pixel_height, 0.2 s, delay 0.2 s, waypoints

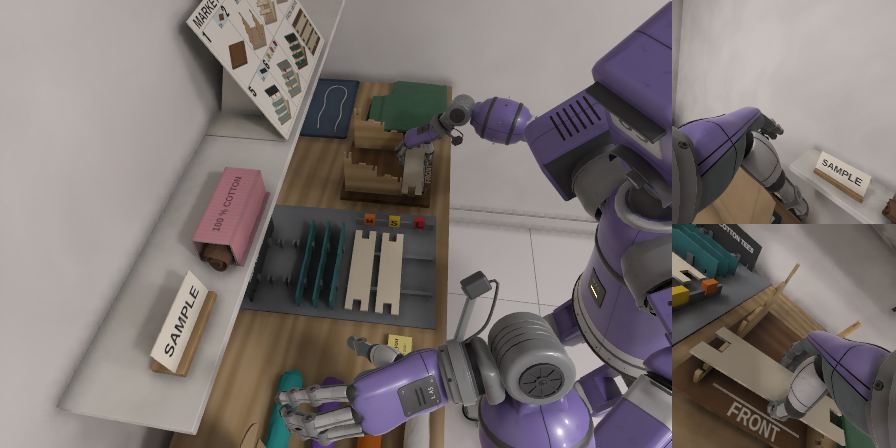R 192 960 1023, -1 100 6, -99 -2 16, 53, tips 15 13 124, 23 81 125, 7 81 125, -10 42 56. L -40 508 197, -73 55 41, 63 31 71, 96, tips 15 12 123, 21 -106 124, 4 -106 125, -13 -107 122. Base. Camera 1026, -4 77 63, 100 5 0

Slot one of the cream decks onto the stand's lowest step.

R413162060497500501485t501517498i499492499m500491498r500500501 L323371517500500500500 B500500500
